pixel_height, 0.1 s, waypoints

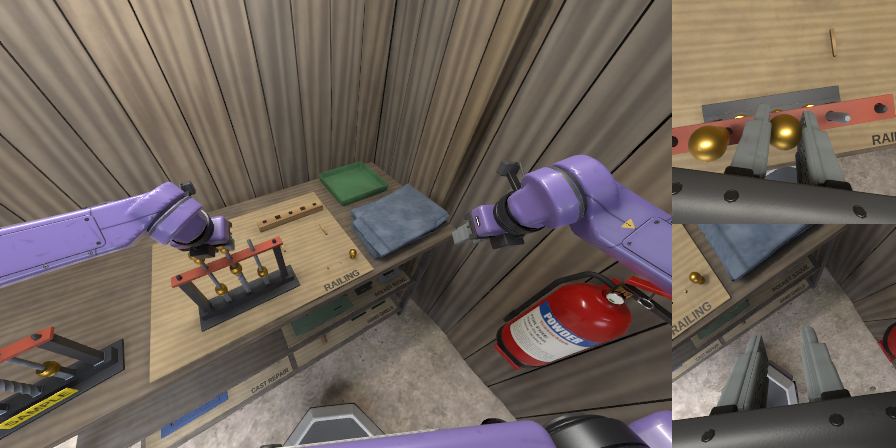R 285 368 318, -4 90 42, 100 0 8, 32. L -270 419 334, -8 90 43, 98 0 19, 26. Base. Head -5 46. Camera 683, 0 72 69, 100 0 0

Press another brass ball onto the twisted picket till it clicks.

R467235315500501500500 L222246259501501500474 B500500500 E496500
